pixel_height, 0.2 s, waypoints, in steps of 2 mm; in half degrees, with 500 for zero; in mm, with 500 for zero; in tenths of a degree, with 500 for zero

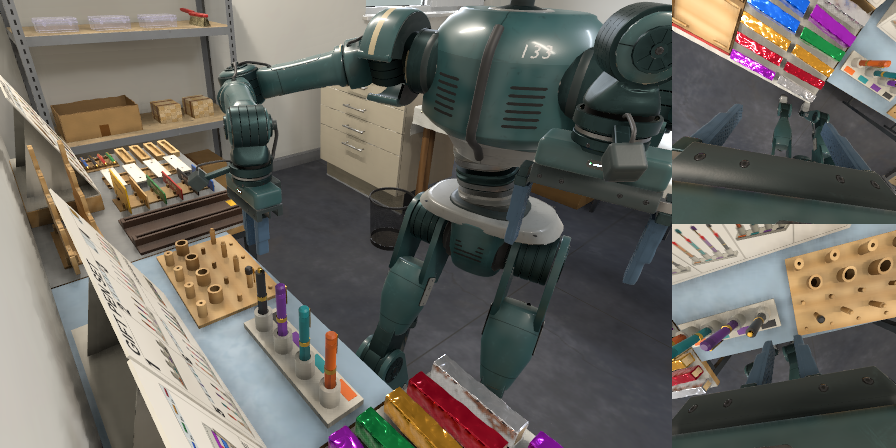R -129 411 632, 0 100 -1, -59 0 80, 28. L 260 254 387, 0 100 0, -80 0 60, 110. Base. Camera 1355, 1 51 86, 100 -2 0

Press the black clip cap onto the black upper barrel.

R247247446500497500500 L567249551 B500500501
